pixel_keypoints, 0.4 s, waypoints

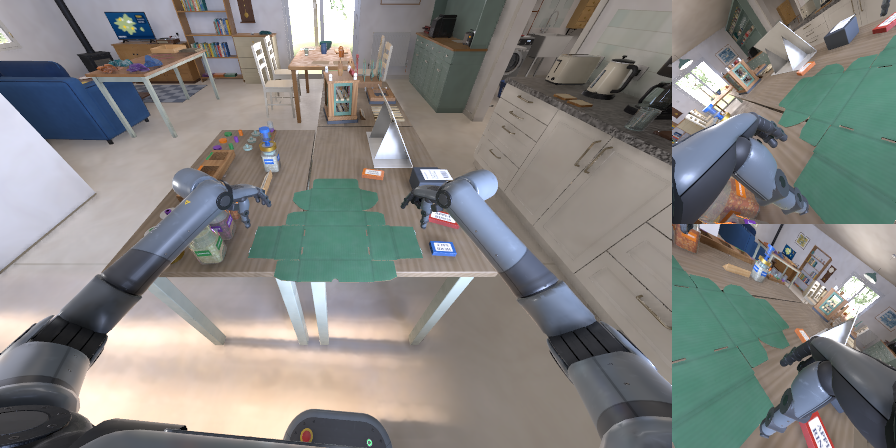R 257 -33 727, -5 64 77, -40 -72 57, 53, tips 17 0 125, 28 95 127, 6 44 73, -13 40 65. L -257 -36 725, 7 64 77, -40 72 -56, 83, tips 17 2 124, 28 -97 125, 6 -99 125, -17 -98 121. Base. Head 4 45. Camera 1420, 0 -70 -71

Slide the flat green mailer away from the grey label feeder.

R579449610580503562567484584t500497498i500501498m500500501r500500501 L418446607415504566431481576t500493500i500503500m500503500r500501500 B500500500 E500500
